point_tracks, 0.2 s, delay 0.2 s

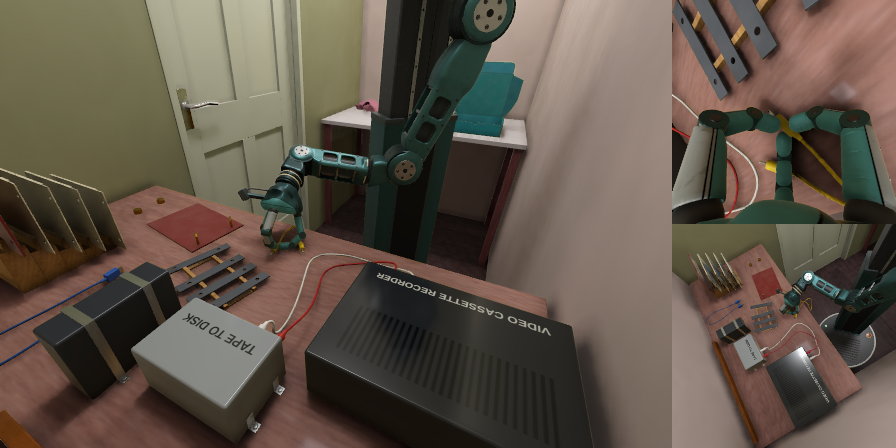R -147 62 731, -16 99 4, 26 0 97, 13, tips 0 -14 134, 13 8 135, -13 7 135. Base. Camera 438, 1 -85 -52
0: (282.0, 199.7, 0.726)
1: (271.2, 249.3, 0.715)
2: (277.3, 248.2, 0.747)
3: (0.000, -0.014, 0.134)
4: (0.013, 0.008, 0.135)
5: (-0.013, 0.007, 0.135)
base: (0.000, 0.000, 0.000)

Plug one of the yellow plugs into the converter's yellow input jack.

0: (282.1, 199.6, 0.727)
1: (272.9, 249.1, 0.720)
2: (276.7, 248.5, 0.739)
3: (0.000, -0.010, 0.133)
4: (0.007, 0.004, 0.131)
5: (-0.006, 0.004, 0.131)
